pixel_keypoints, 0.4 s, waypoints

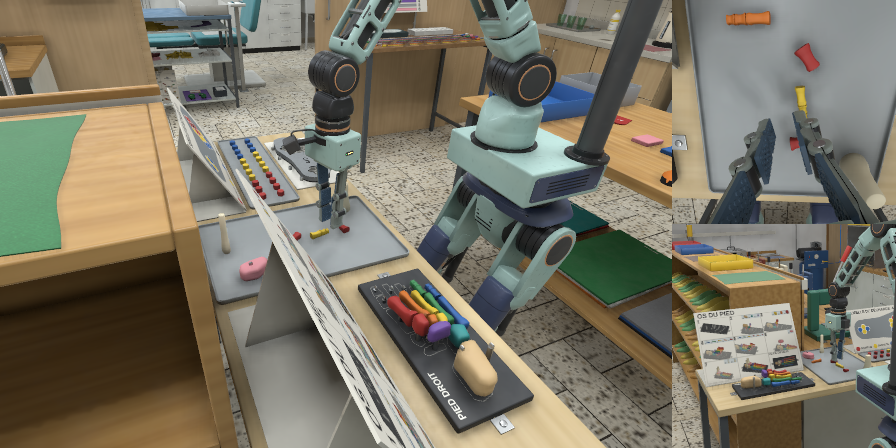R -11 -20 868, -2 84 55, -65 -43 62, 24. Base. Camera 1389, 3 -83 -55

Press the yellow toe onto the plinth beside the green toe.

R487408528492493525481479527 B500500500
